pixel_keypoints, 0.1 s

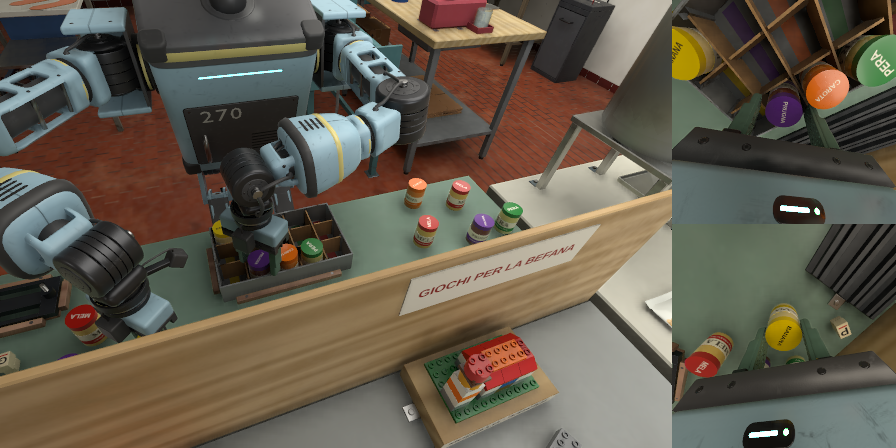R -298 187 591, -6 70 72, 90 34 -26, 45. L -150 74 710, -6 70 71, 91 34 -25, 60. Base. Camera 631, 6 -70 -72

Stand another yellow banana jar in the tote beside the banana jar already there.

R291608499311664490323674508 L417489500 B500500500
